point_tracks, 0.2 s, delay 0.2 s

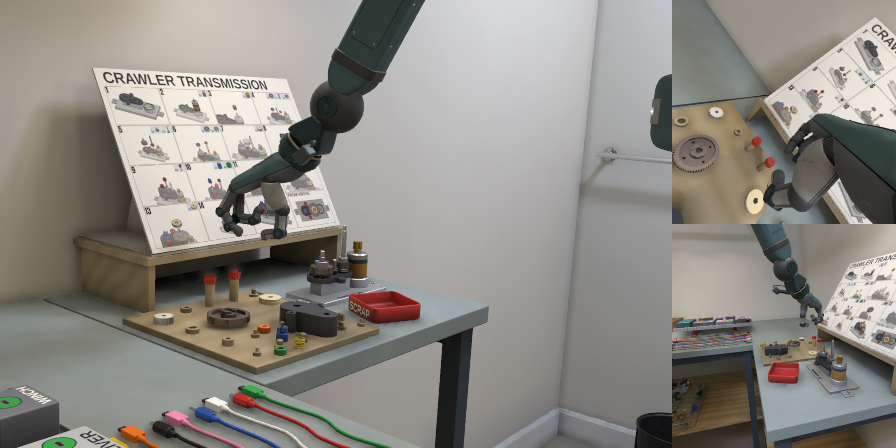R -124 24 1175, -7 98 19, -93 -14 35, 17, tips 17 24 106, 17 70 108, 6 44 74. Base. Camera 336, 5 -98 -17
0: (255.6, 158.8, 1.152)
1: (262.5, 241.0, 1.168)
2: (240.1, 237.4, 1.181)
3: (0.017, 0.024, 0.106)
4: (0.017, 0.070, 0.108)
5: (0.006, 0.044, 0.074)
base: (0.000, 0.000, 0.000)

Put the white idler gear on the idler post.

0: (201.6, 180.6, 1.086)
1: (210.9, 266.2, 1.110)
2: (185.7, 262.8, 1.117)
4: (0.017, 0.070, 0.107)
5: (0.006, 0.044, 0.075)
